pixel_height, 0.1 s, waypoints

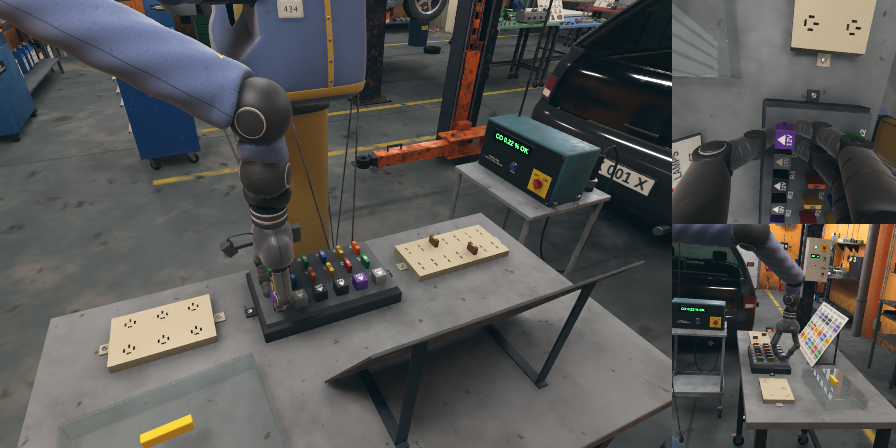R -110 534 532, -2 100 2, -39 -3 92, 19, tips 0 -20 176, 15 21 177, -15 21 178. Base. Camera 620, 0 57 82, 100 0 0

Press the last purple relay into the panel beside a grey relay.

R277297077500500500485t500527488i500478491m500477491 B500500500
